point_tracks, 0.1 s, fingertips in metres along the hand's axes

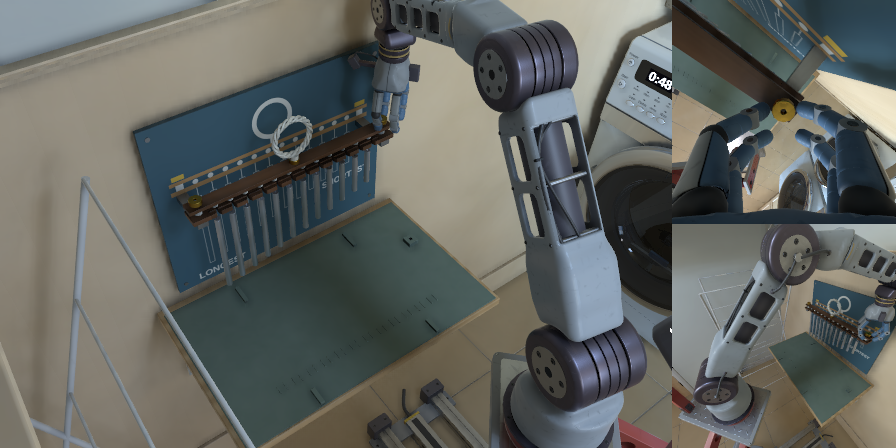R 112 -219 1354, 0 70 71, 29 -69 67, 29, tips 18 -23 147, 18 22 147, -18 21 146, -18 -22 146. Base. Camera 1165, -1 -70 -71
0: (391.7, 68.0, 1.269)
1: (385.7, 124.8, 1.338)
2: (391.1, 111.3, 1.371)
3 thumb: (0.018, -0.023, 0.147)
4 index: (0.018, 0.022, 0.147)
5 middle: (-0.018, 0.021, 0.146)
6 ring: (-0.018, -0.022, 0.146)
base: (0.000, 0.000, 0.000)

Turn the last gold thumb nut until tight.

0: (391.1, 65.5, 1.275)
1: (391.2, 122.2, 1.344)
2: (385.2, 108.8, 1.377)
3 thumb: (0.019, -0.022, 0.147)
4 index: (0.018, 0.022, 0.146)
6 ring: (-0.018, -0.021, 0.146)
